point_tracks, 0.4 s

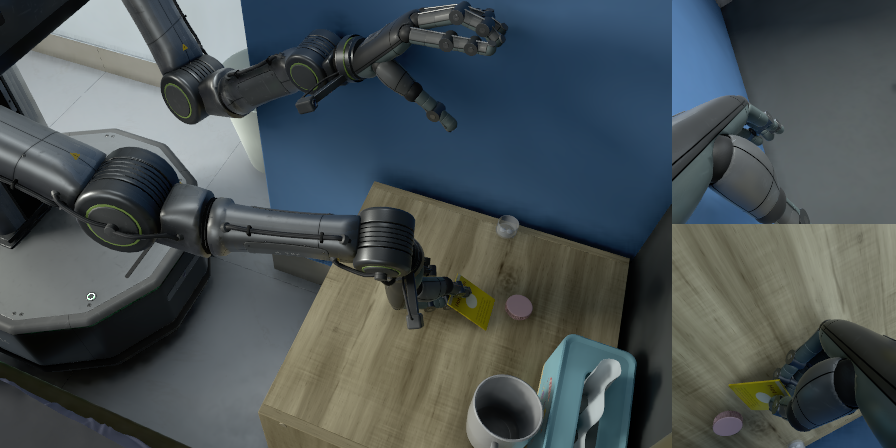R 188 109 939, 85 13 51, -52 36 77, 0, tips 18 43 148, 28 60 149, 8 60 149, -12 49 70, -26 48 64. L 164 -176 756, 83 53 -16, -19 54 82, 114, tips 18 13 147, 25 -124 148, 5 -125 149, -15 -125 145, -33 -123 122. Camera 842, 0 -61 -79
0: (393.5, 286.9, 0.878)
1: (459.1, 290.9, 0.931)
2: (450.5, 294.4, 0.946)
3: (0.018, 0.043, 0.148)
4: (0.028, 0.060, 0.149)
5: (0.008, 0.060, 0.149)
6: (-0.012, 0.049, 0.070)
7: (-0.026, 0.048, 0.064)
10: (384.3, 38.2, 0.775)
11: (446.3, 120.2, 0.811)
12: (485.2, 42.3, 0.701)
13: (0.018, 0.013, 0.147)
14: (0.025, -0.124, 0.148)
15: (0.005, -0.125, 0.149)
16: (-0.015, -0.125, 0.145)
17: (-0.033, -0.123, 0.122)

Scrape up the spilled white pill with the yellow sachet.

0: (375.3, 292.1, 0.873)
1: (438.7, 288.4, 0.935)
2: (430.3, 292.7, 0.949)
3: (0.020, 0.048, 0.146)
4: (0.027, 0.057, 0.148)
5: (0.007, 0.057, 0.147)
6: (-0.012, 0.049, 0.071)
7: (-0.025, 0.048, 0.064)
10: (384.4, 38.4, 0.775)
11: (446.4, 120.4, 0.811)
12: (485.3, 42.6, 0.701)
15: (0.005, -0.124, 0.149)
